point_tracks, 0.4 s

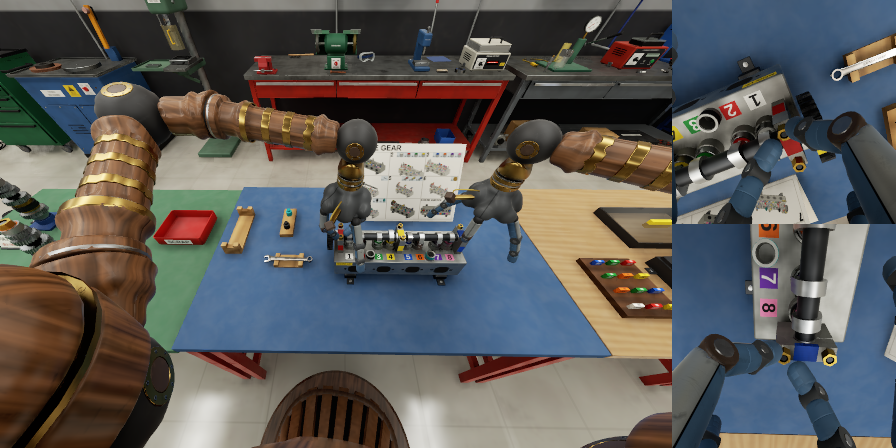R 382 29 647, 0 66 75, 69 -54 48, 12, tips 0 -16 178, 117 0 177, 2 16 179, -117 0 177. L 16 26 649, -9 66 75, -92 24 -31, 12, tips 0 15 179, 122 0 175, 0 -16 179, -117 0 177. Base. Head 10 48. Camera 689, 0 -66 -75
0: (488.9, 202.6, 0.557)
1: (465.3, 236.3, 0.639)
2: (469.9, 229.9, 0.655)
3: (0.000, -0.016, 0.178)
4: (0.117, 0.000, 0.177)
5: (0.002, 0.016, 0.179)
6: (-0.117, 0.000, 0.177)
10: (345.4, 201.7, 0.559)
11: (335.3, 233.4, 0.644)
12: (345.4, 230.7, 0.654)
13: (0.000, 0.015, 0.179)
14: (0.122, 0.000, 0.175)
15: (0.000, -0.016, 0.179)
16: (-0.117, 0.000, 0.177)
base: (0.000, 0.000, 0.000)
head: (0.176, 0.841)

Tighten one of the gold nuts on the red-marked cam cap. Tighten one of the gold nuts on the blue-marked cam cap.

0: (491.5, 199.0, 0.548)
1: (466.9, 234.3, 0.628)
2: (472.2, 226.7, 0.647)
3: (0.000, -0.018, 0.178)
4: (0.139, 0.000, 0.163)
5: (0.000, 0.019, 0.178)
6: (-0.138, 0.000, 0.164)
10: (345.6, 198.3, 0.551)
11: (334.4, 231.2, 0.634)
12: (346.5, 228.0, 0.646)
13: (0.000, 0.019, 0.179)
14: (0.144, 0.000, 0.160)
15: (0.000, -0.018, 0.179)
16: (-0.141, 0.000, 0.162)
